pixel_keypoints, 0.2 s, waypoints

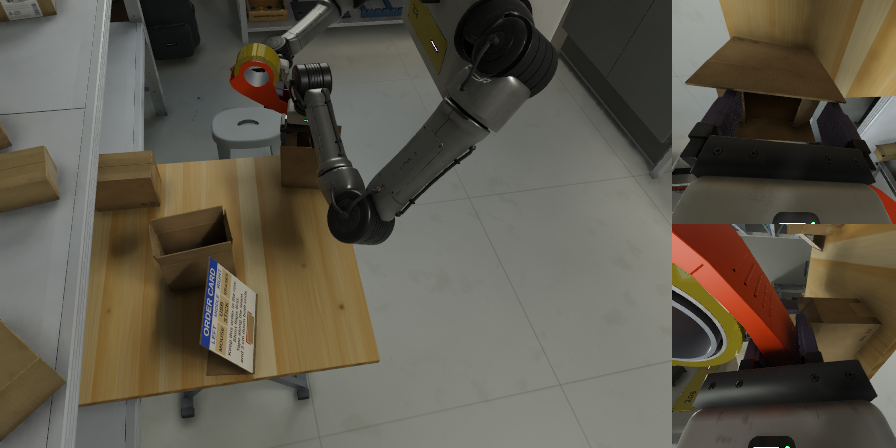R -156 -312 1223, 2 82 -56, -30 54 78, 30. L -72 -200 1178, -12 59 80, -99 -8 -9, 94. Base. Camera 1079, 7 -60 -80

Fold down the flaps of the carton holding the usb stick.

R439270496437312505436321486 L473325514447379513493386513 B500500500
